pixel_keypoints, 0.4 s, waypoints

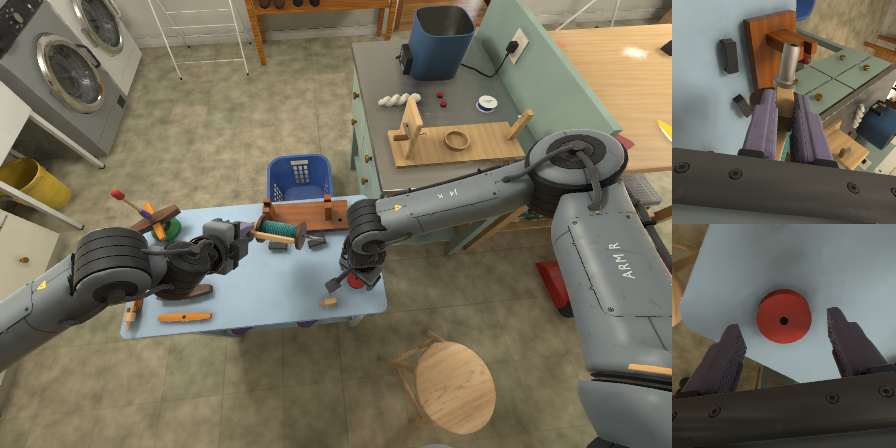R 59 140 709, 0 43 90, -77 -57 27, 76. L -205 19 593, 15 -24 96, 13 -96 -26, 17. Base. Camera 1565, 0 -43 -90

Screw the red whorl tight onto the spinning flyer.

R523561547533595540506563539 L378538499410505503410518495 B500500500
